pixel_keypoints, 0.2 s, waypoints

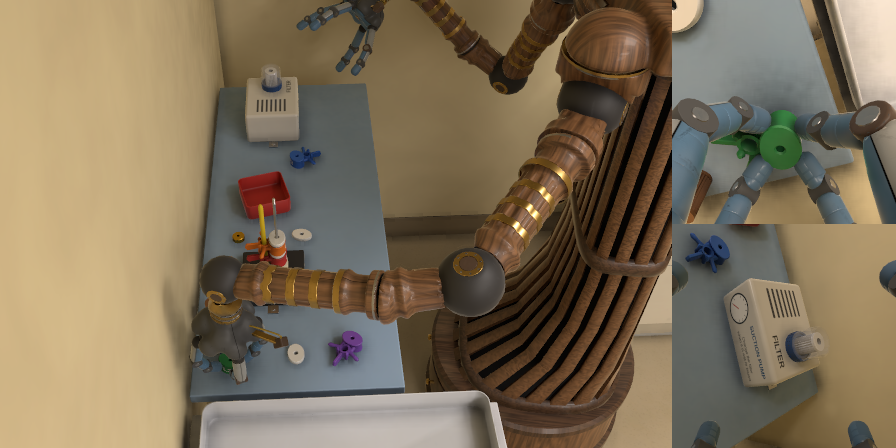R -19 -471 2066, -70 72 0, -65 -63 42, 195, tips 0 -110 179, 109 0 179, 0 109 179, -109 0 179. L -211 271 1546, -7 63 78, 41 73 -55, 37, tips 0 26 177, 31 2 178, -2 -30 179, -26 0 177. Base. Camera 1328, 0 -71 -71

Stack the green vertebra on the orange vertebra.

R523187500518268500466203500t500500500i500500500m500500500r500500500 L397625491399689492390664486t500496498i490498496m502511495r506499498 B500500500
